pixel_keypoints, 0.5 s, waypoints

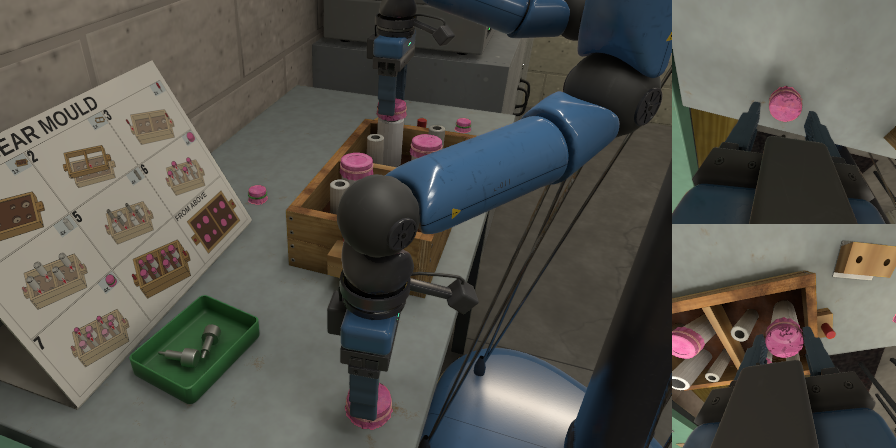R 101 -222 1028, 0 83 55, 36 -52 78, 53. L 39 179 641, 0 83 55, 24 -54 81, 65. Base. Camera 555, 0 -83 -55

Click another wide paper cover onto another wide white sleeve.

R557240515547348514559327514 L537614498541694498526779499 B500501500
